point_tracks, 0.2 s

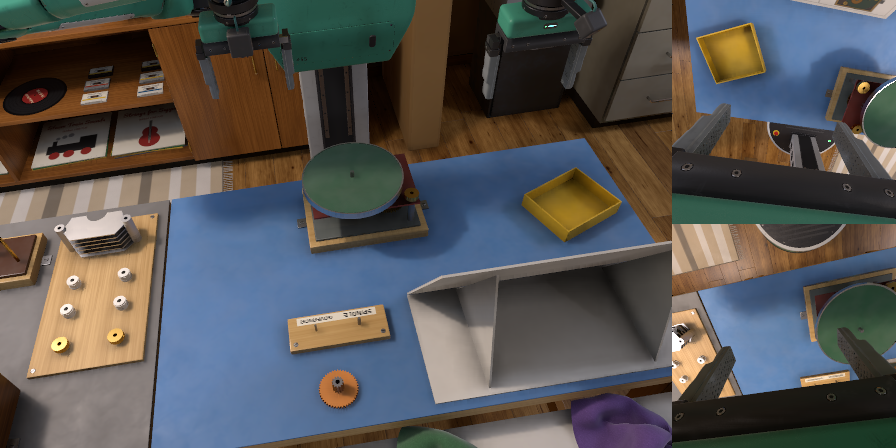R -134 -223 873, 7 65 76, 99 -13 2, 110. L 287 -209 813, 7 65 76, -99 13 -2, 110. Base. Camera 784, -7 -65 -76
0: (235.7, 13.4, 0.782)
1: (210.8, 89.0, 0.872)
2: (291.6, 78.8, 0.875)
10: (545.2, 6.1, 0.722)
11: (484.4, 88.2, 0.811)
12: (570.2, 77.1, 0.814)
base: (0.000, 0.000, 0.000)

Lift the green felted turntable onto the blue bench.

0: (236.8, 14.9, 0.781)
1: (224.2, 89.8, 0.869)
2: (280.1, 81.0, 0.874)
10: (540.9, 6.4, 0.722)
11: (493.4, 85.8, 0.814)
12: (553.7, 80.0, 0.812)
